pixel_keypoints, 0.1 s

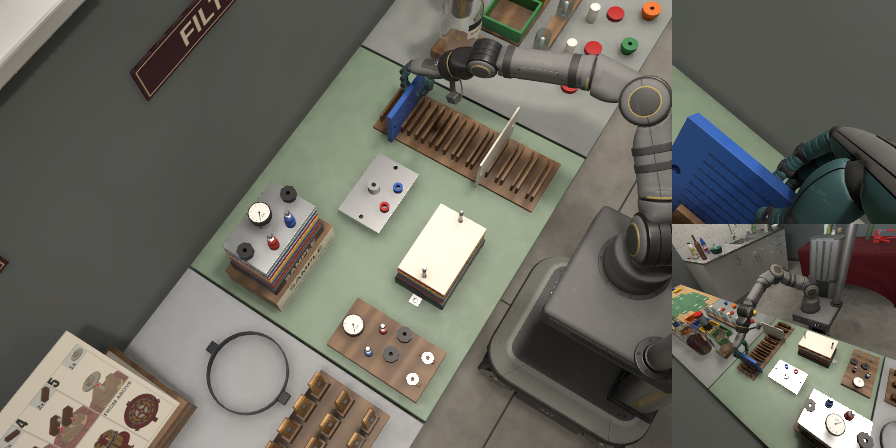R 174 -304 1551, -17 42 89, -83 -55 10, 20, tips 13 23 104, 18 56 106, 3 56 105. Base. Camera 2215, -8 -38 -92

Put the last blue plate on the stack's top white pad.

R590248500580302500571294499t502516496i500494500m500499500 B500500500
